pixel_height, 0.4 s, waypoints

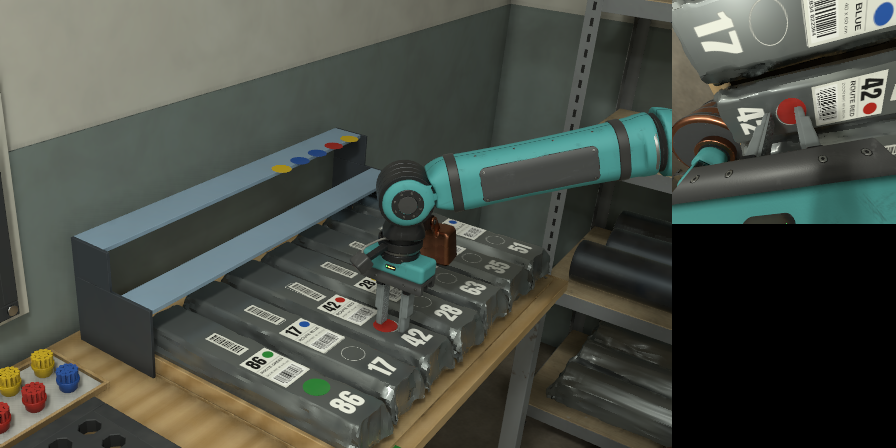R 130 697 1110, 0 100 0, -82 0 57, 30. Camera 782, 2 43 90, 100 -5 0

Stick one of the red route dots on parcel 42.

R392322079499500498500
